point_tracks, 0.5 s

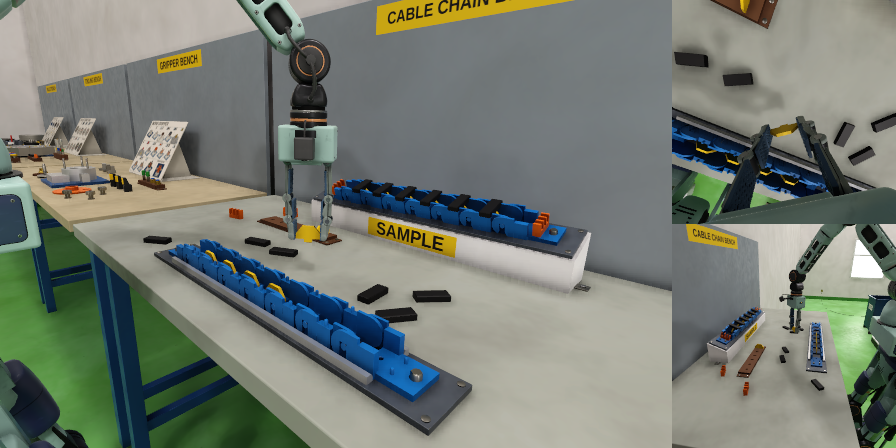R -51 6 698, -2 96 27, 100 5 -9, 45. Base. Camera 282, 2 -96 -26
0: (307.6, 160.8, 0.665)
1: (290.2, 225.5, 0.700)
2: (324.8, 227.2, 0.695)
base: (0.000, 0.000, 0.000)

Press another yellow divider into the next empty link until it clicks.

0: (305.6, 167.2, 0.547)
1: (290.8, 242.6, 0.592)
2: (320.5, 249.2, 0.566)
